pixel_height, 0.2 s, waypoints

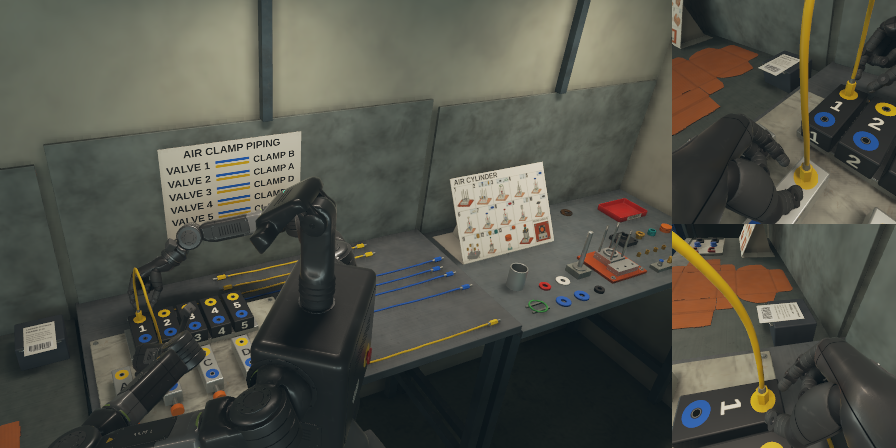R -462 1012 1210, -4 84 -54, -100 0 8, 12, tips 16 28 124, 15 66 125, 7 44 66, -10 42 59, -22 41 53. L -371 1031 1023, 3 85 53, 100 1 -8, 13, tips 16 -28 124, 15 -67 125, 7 -44 66, -10 -41 59, -22 -41 53. Base. Camera 1110, 3 52 86, 100 -5 0

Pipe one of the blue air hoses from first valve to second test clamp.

R149287138500500500501t499499501i500501500m500500503r500499505l501498504 L160356119499500499501t500501500i499500500m500500504r500500504l501501504 B500500500
